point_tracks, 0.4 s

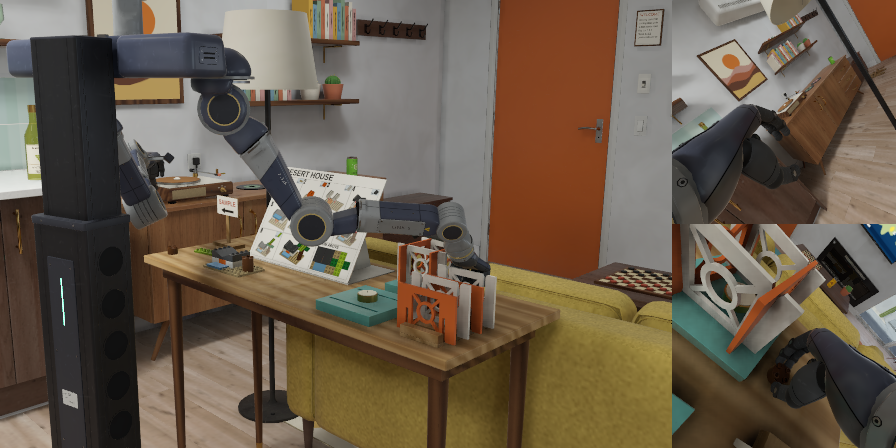R 302 178 1652, -1 98 20, 58 -16 79, 25, tips 15 27 124, 24 66 126, 6 66 125, -10 40 64, -21 39 58. L -577 -143 2251, 1 69 73, -3 73 -69, 46, tips 15 -16 124, 24 -77 125, 7 -77 125, -10 -41 66, -21 -39 59. Base. Camera 523, 0 -98 -20
0: (464.6, 248.8, 1.627)
1: (458.2, 300.4, 1.634)
2: (466.5, 295.7, 1.669)
3: (0.015, 0.027, 0.124)
4: (0.024, 0.066, 0.126)
5: (0.006, 0.066, 0.125)
6: (-0.010, 0.040, 0.064)
7: (-0.021, 0.039, 0.058)
10: (148.8, 150.3, 2.164)
11: (154.2, 185.7, 2.229)
12: (158.4, 171.8, 2.274)
13: (0.015, -0.016, 0.124)
14: (0.024, -0.077, 0.125)
15: (0.007, -0.077, 0.125)
16: (-0.010, -0.041, 0.066)
17: (-0.021, -0.039, 0.059)
base: (0.000, 0.000, 0.000)

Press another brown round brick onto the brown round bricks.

0: (464.9, 241.1, 1.623)
1: (460.0, 292.0, 1.637)
2: (465.4, 289.1, 1.660)
3: (0.017, 0.049, 0.118)
4: (0.022, 0.053, 0.122)
5: (0.005, 0.054, 0.121)
6: (-0.010, 0.040, 0.059)
7: (-0.020, 0.040, 0.055)
10: (148.7, 150.3, 2.164)
11: (154.2, 185.7, 2.229)
12: (158.4, 171.8, 2.274)
15: (0.007, -0.078, 0.125)
